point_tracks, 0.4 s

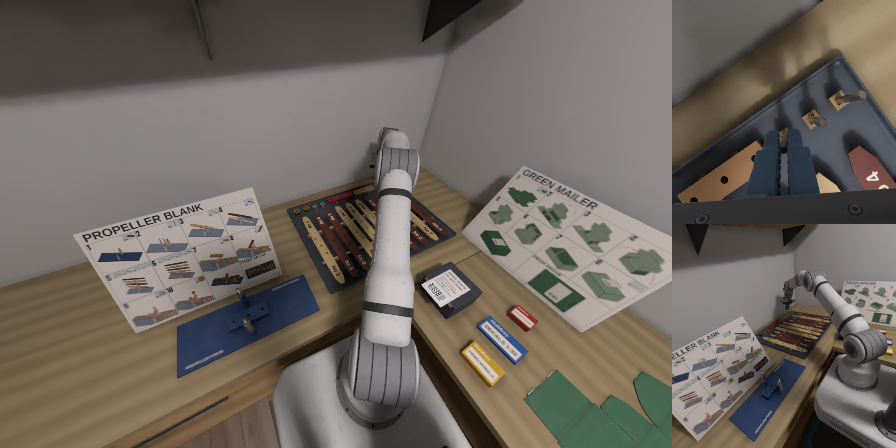R 203 -229 1042, 2 42 91, 100 4 -4, 5. Base. Camera 660, 0 -70 -71
0: (383.2, 156.1, 0.933)
1: (375.8, 173.8, 1.042)
2: (381.3, 174.0, 1.041)
base: (0.000, 0.000, 0.000)

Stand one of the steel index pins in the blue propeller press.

0: (382.5, 146.2, 0.885)
1: (375.7, 165.8, 0.995)
2: (380.3, 166.0, 0.994)
